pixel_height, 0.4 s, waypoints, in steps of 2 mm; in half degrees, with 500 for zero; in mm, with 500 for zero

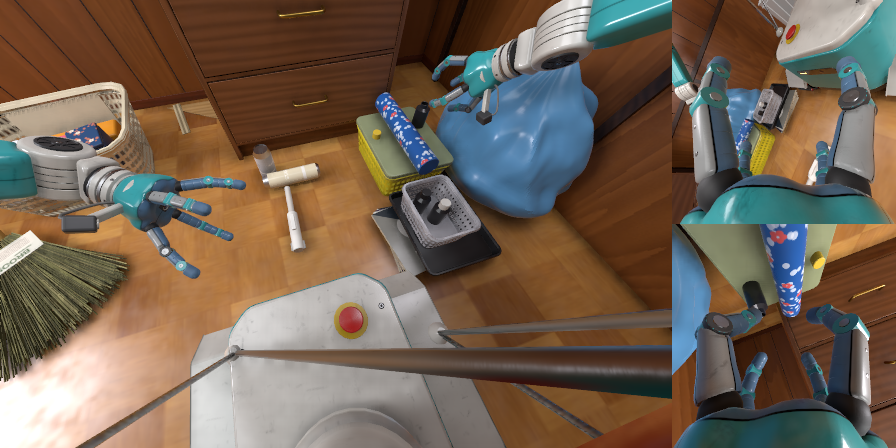R 258 308 531, -38 72 57, -61 -67 43, 66, tips 0 -40 123, 40 0 123, 0 40 123, -39 0 123. L -179 295 164, 92 30 -25, -30 14 -94, 126, tips 0 73 123, 73 0 123, 0 -73 123, -73 0 123. Camera 576, 0 87 49, 100 0 0

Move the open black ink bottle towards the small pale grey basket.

R434097107509476461501t500500500i500500500m500500500r500500500 L216224141500500500500
